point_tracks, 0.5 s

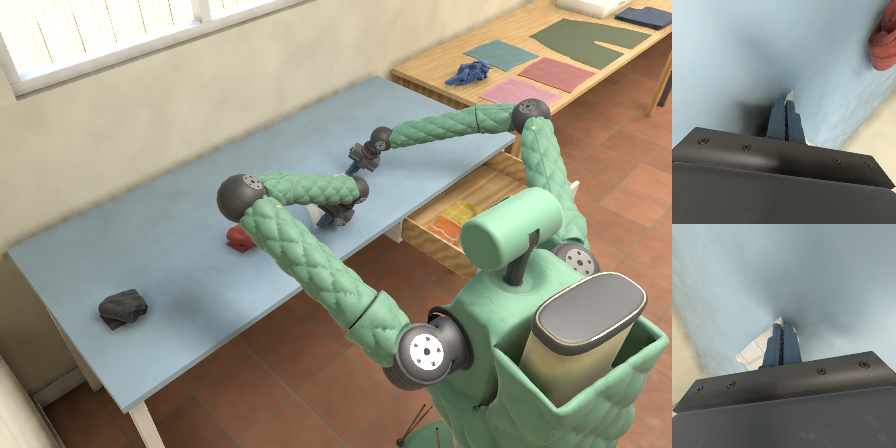R 54 -198 2063, -54 50 68, 82 49 29, 2. L -49 -2 1838, -53 50 69, -78 -60 -17, 2. Base. Camera 2031, -1 -75 -66
0: (367.3, 152.5, 1.982)
1: (346.8, 169.4, 2.060)
2: (351.5, 172.5, 2.067)
10: (339.3, 203.9, 1.755)
11: (317.9, 220.5, 1.836)
12: (322.9, 224.4, 1.840)
base: (0.000, 0.000, 0.000)

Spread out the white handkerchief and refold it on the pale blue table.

0: (367.4, 152.3, 1.982)
1: (346.4, 169.0, 2.060)
2: (351.9, 172.5, 2.067)
10: (339.1, 203.7, 1.754)
11: (317.9, 220.5, 1.834)
12: (322.5, 224.1, 1.838)
